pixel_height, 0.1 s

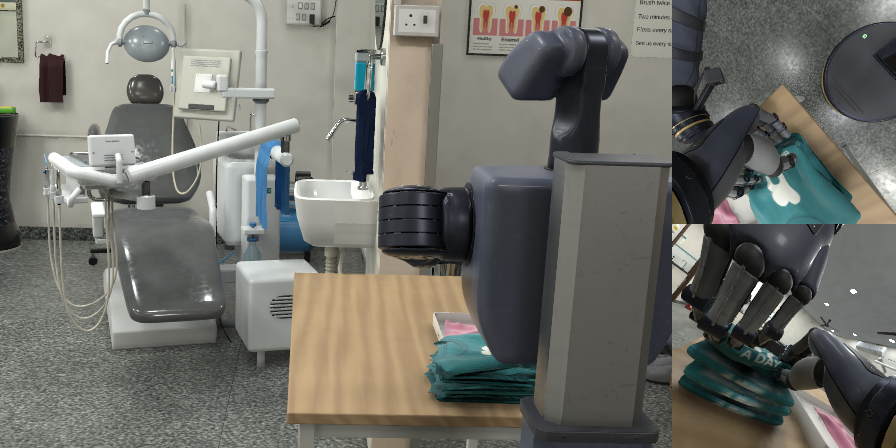R 420 615 1733, -79 62 4, -62 -79 3, 0, tips 17 40 125, 22 56 127, 4 52 128, -12 47 122, -27 49 109. L 439 590 1620, -63 77 3, -77 -63 4, 27, tips 15 -26 124, 21 -67 125, 4 -68 125, -13 -68 121, -27 -70 109. Base. Camera 705, 1 21 98, 100 -3 0

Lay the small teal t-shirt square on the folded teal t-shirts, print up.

R525343090t503538479i496474488m501485492l500500500 L556344131500500500499t500501500i500500500m500500500r500500500l500500501 B500500500
